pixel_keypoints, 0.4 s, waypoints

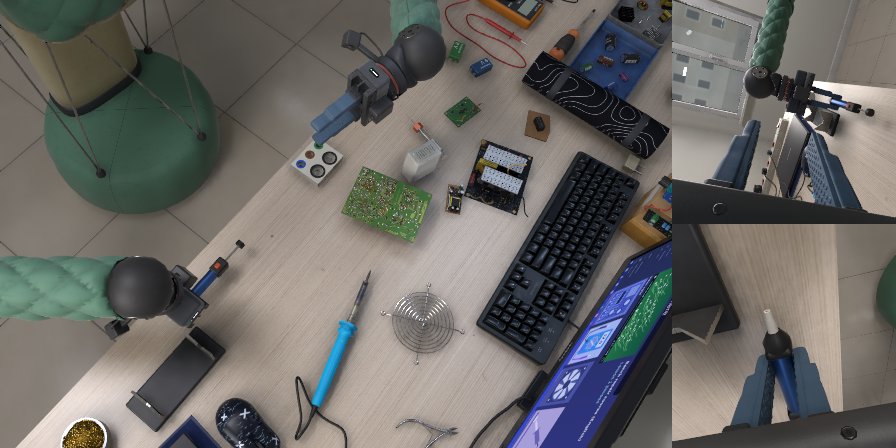R -251 127 1008, 8 19 98, -79 -58 18, 18. L -24 -146 922, -76 63 -16, 0 25 97, 42. Base. Camera 1036, 7 -39 -92

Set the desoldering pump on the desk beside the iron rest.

R329603506358616507349605504 L542290503486370500484342501
